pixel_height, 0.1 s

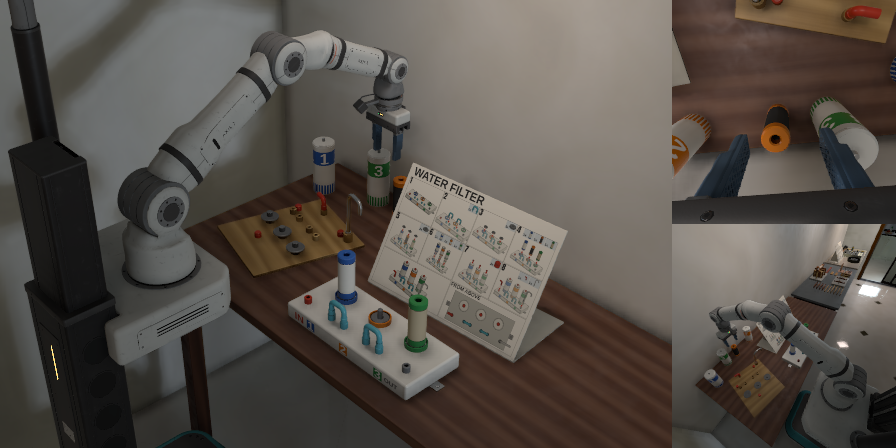R 122 1173 2186, -1 100 -1, -64 0 77, 60. Base. Camera 1375, 0 54 84, 100 0 0

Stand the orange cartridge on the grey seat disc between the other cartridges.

R398150191501500499500 B500500500
